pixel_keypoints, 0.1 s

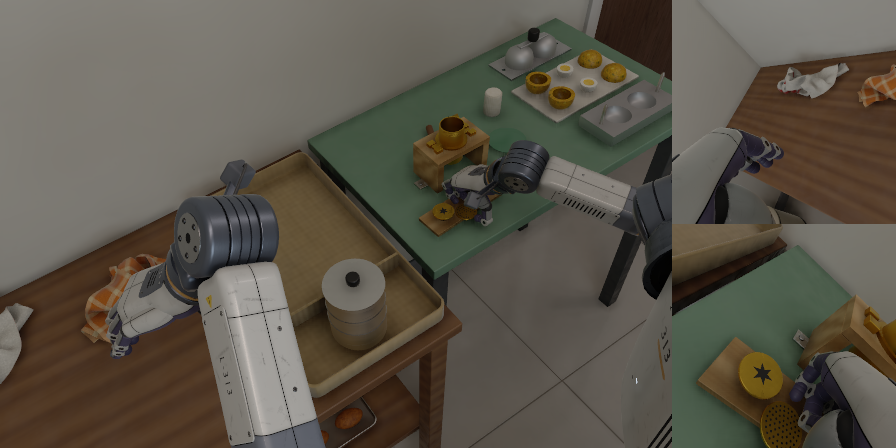R 266 -23 1264, 10 65 76, -61 -56 56, 31, tips 15 15 108, 16 79 107, 6 43 74, -10 40 66, -21 39 60. L -177 122 710, 10 65 75, 99 3 -16, 96, tips 15 12 123, 21 -106 124, 4 -106 125, -13 -107 122, -28 -104 102. Base. Camera 965, -10 -65 -75

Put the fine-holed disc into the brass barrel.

R632420501633488506623476496t502511498i502488500m500500501r500500500l501500500 L312563501 B500500500
